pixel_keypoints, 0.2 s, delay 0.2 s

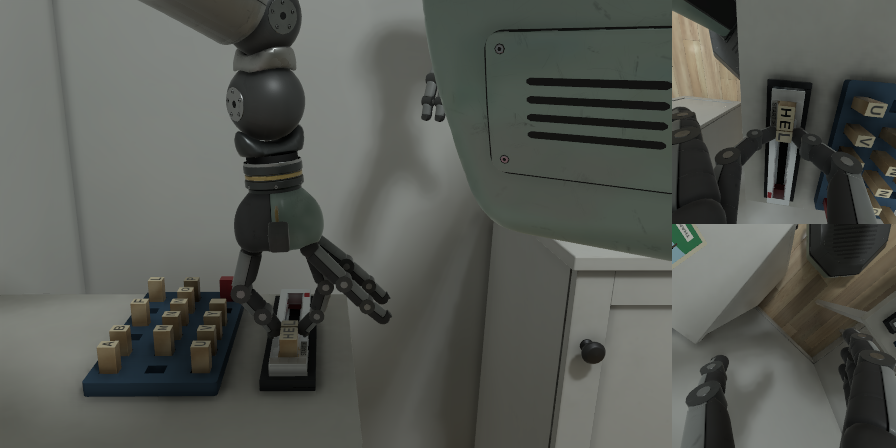R 203 -186 946, -1 96 27, -62 21 -76, 126, tips 0 -75 145, 23 74 147, 0 74 147, -23 74 147. L -50 105 637, 8 97 23, -100 8 -1, 14, tips 0 17 145, 23 -99 132, 0 -15 147, -23 -103 129. Base. Camera 325, 1 -96 -27

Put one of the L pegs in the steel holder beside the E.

R630209500 L441482500435645500470641500t500501500i500499500m500501499r500500500 B500500500
